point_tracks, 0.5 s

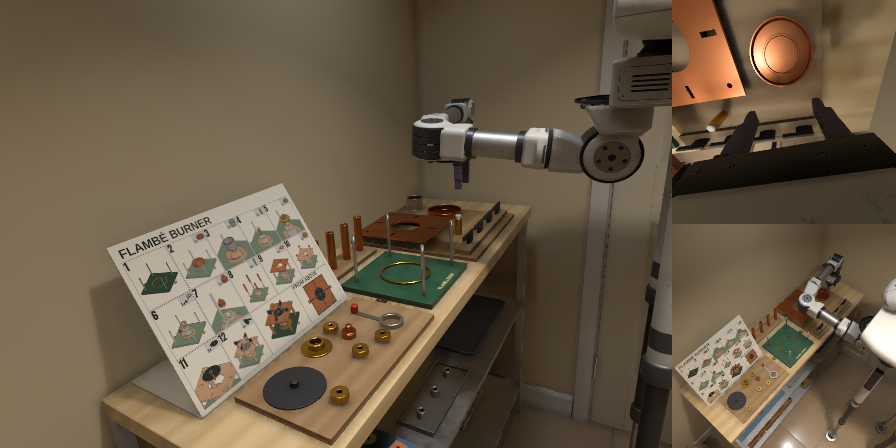R 399 -133 1419, 10 95 30, 50 -31 81, 75. Base. Camera 482, -10 -95 -31
0: (460.7, 143.1, 1.382)
1: (456.9, 184.7, 1.380)
2: (465.1, 177.7, 1.457)
base: (0.000, 0.000, 0.000)

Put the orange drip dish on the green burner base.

0: (443.5, 161.9, 1.439)
1: (439.8, 201.9, 1.437)
2: (448.0, 194.2, 1.515)
